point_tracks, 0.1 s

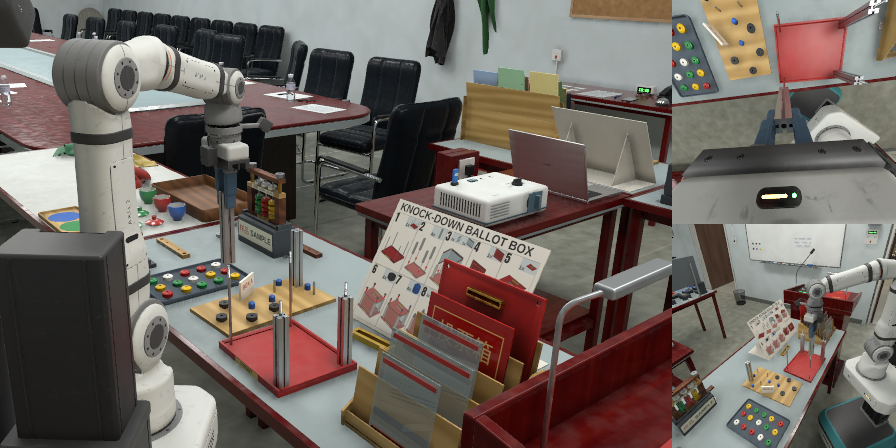R -217 -47 1428, -2 95 33, 59 27 -76, 22. Base. Camera 755, 2 -95 -32
0: (223.5, 139.7, 1.389)
1: (220.6, 196.6, 1.444)
2: (230.6, 201.8, 1.413)
base: (0.000, 0.000, 0.000)

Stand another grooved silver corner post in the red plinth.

0: (223.9, 140.9, 1.391)
1: (223.5, 199.0, 1.438)
2: (228.3, 201.5, 1.423)
